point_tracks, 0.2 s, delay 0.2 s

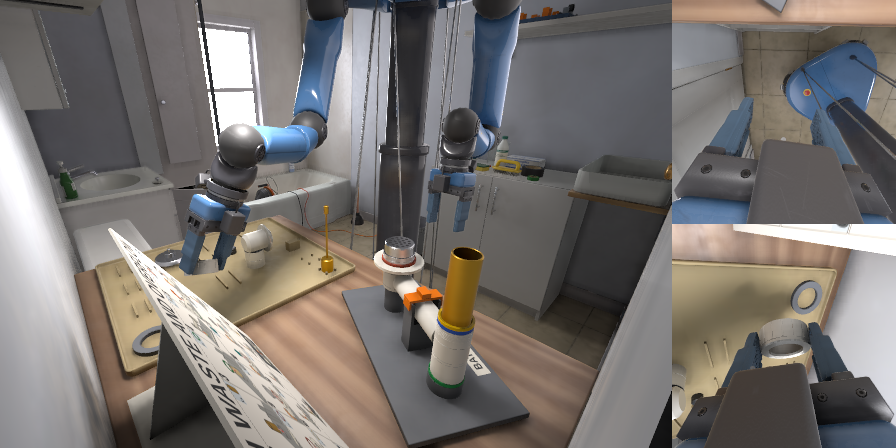R -241 72 579, -36 92 17, -48 -2 -88, 56. L 264 -5 769, -5 95 30, -54 -28 80, 70. Base. Camera 1268, -1 -92 -39
0: (222.8, 201.2, 0.558)
1: (219.6, 260.6, 0.612)
2: (184.2, 264.2, 0.545)
10: (452.0, 171.1, 0.733)
11: (429.6, 215.9, 0.805)
12: (459.7, 226.1, 0.733)
base: (0.000, 0.000, 0.000)

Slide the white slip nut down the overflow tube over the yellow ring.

0: (220.1, 183.5, 0.550)
1: (223.5, 250.7, 0.585)
2: (184.4, 245.9, 0.550)
10: (452.0, 171.1, 0.733)
11: (429.6, 215.9, 0.805)
12: (459.8, 226.0, 0.733)
